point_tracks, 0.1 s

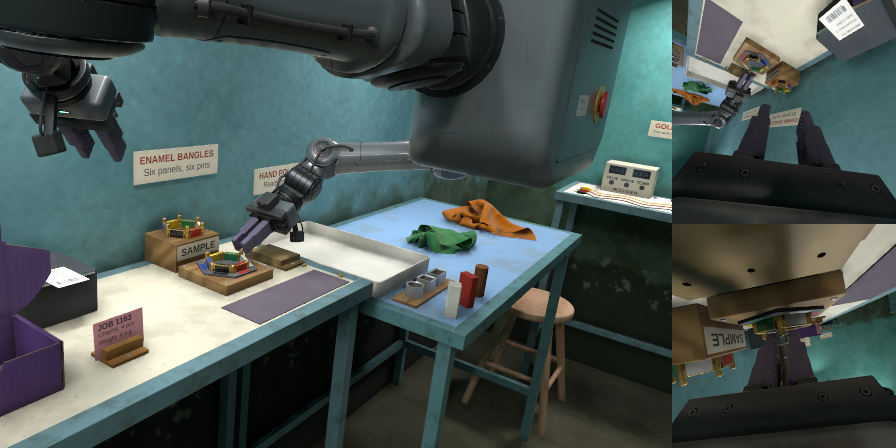R -185 39 1148, -54 61 -58, 82 23 -52, 14. L -314 -104 774, -1 45 89, -99 -11 4, 34. Base. Camera 436, 9 -96 -28
0: (278.2, 206.9, 1.218)
1: (235.9, 240.4, 1.157)
2: (248.4, 244.6, 1.140)
10: (64.4, 86.5, 0.667)
11: (81.1, 143.7, 0.775)
12: (120.2, 148.0, 0.773)
base: (0.000, 0.000, 0.000)

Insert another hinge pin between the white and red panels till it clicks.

0: (278.5, 203.0, 1.216)
1: (232.2, 235.6, 1.163)
2: (252.0, 242.3, 1.134)
10: (64.4, 86.6, 0.667)
11: (81.1, 143.7, 0.776)
12: (120.1, 148.1, 0.773)
